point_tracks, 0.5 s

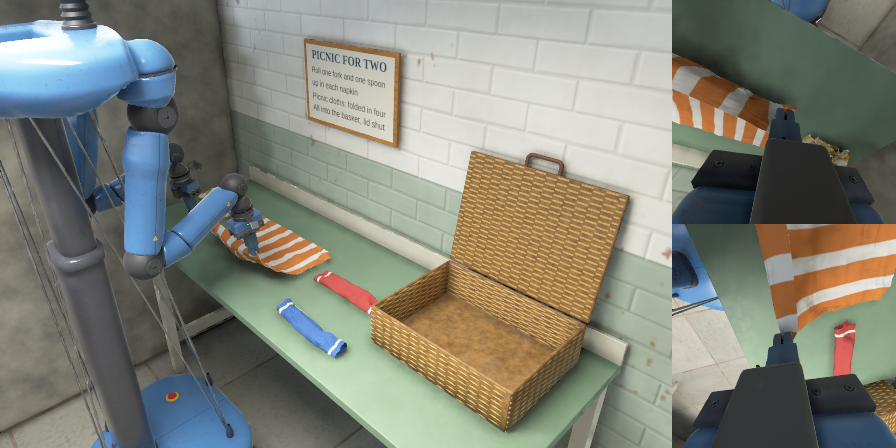R -251 78 1584, 15 82 56, 73 -47 49, 2. L -499 -47 1832, 15 82 56, -81 -22 55, 2. Base. Camera 1772, -3 -88 -47
0: (242.6, 216.1, 1.518)
1: (249.5, 250.4, 1.579)
2: (255.3, 246.9, 1.590)
10: (181.9, 180.3, 1.765)
11: (190.7, 209.1, 1.838)
12: (194.8, 210.4, 1.826)
base: (0.000, 0.000, 0.000)

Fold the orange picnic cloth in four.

0: (253.5, 207.6, 1.521)
1: (263.1, 240.6, 1.588)
2: (269.0, 236.2, 1.598)
10: (189.0, 172.1, 1.779)
11: (200.4, 199.3, 1.858)
12: (204.7, 200.5, 1.845)
